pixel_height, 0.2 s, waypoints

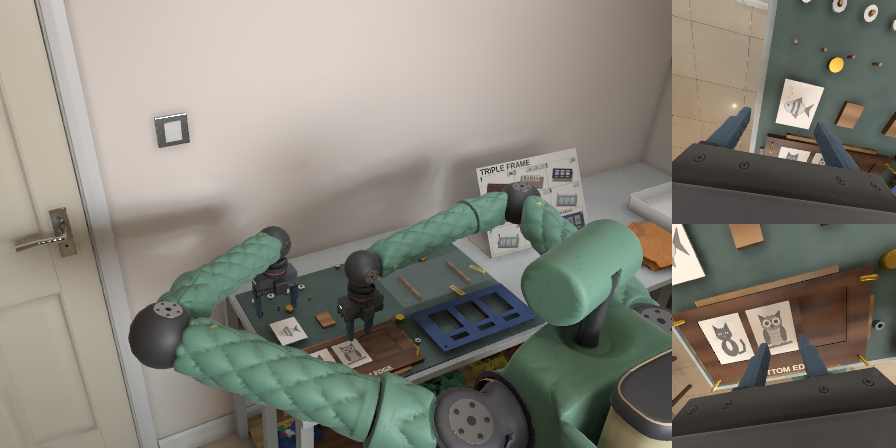R 75 1100 1218, -1 100 0, 89 0 46, 41. L -145 1077 1287, 0 100 0, 89 0 45, 88. Base. Camera 1188, 1 53 85, 100 -1 0

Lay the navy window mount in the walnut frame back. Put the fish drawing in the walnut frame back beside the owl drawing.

R391321092500499499500 L287314076500500501500 B500501500
